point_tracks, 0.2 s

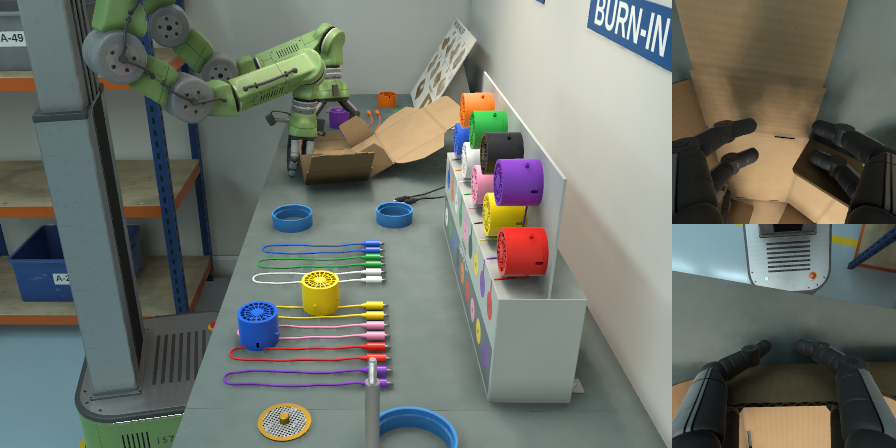R -94 -138 1661, -11 91 41, -15 -42 89, 26, tips 18 -21 147, 18 21 147, -18 21 147, -18 -21 147. L -5 -253 1853, 6 98 21, 97 -11 23, 56, tips 19 36 136, 18 -36 136, -18 -36 136, -18 36 136. Base. Camera 608, -2 -90 -43
0: (301.7, 121.7, 1.611)
1: (298.4, 171.3, 1.640)
2: (296.5, 164.9, 1.681)
3: (0.018, -0.021, 0.147)
4: (0.018, 0.021, 0.147)
5: (-0.018, 0.021, 0.147)
6: (-0.018, -0.021, 0.147)
10: (330.6, 88.9, 1.828)
11: (346.3, 131.5, 1.862)
12: (319.9, 133.6, 1.844)
13: (0.019, 0.036, 0.136)
14: (0.018, -0.036, 0.136)
15: (-0.018, -0.036, 0.136)
16: (-0.018, 0.036, 0.136)
base: (0.000, 0.000, 0.000)

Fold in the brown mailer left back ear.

0: (301.4, 125.3, 1.614)
1: (297.0, 174.7, 1.642)
2: (295.1, 168.3, 1.683)
4: (0.018, 0.020, 0.147)
5: (-0.018, 0.033, 0.149)
6: (-0.018, -0.033, 0.150)
10: (334.3, 92.1, 1.801)
11: (350.3, 135.2, 1.837)
12: (323.0, 137.3, 1.825)
13: (0.019, 0.036, 0.135)
16: (-0.018, 0.034, 0.136)
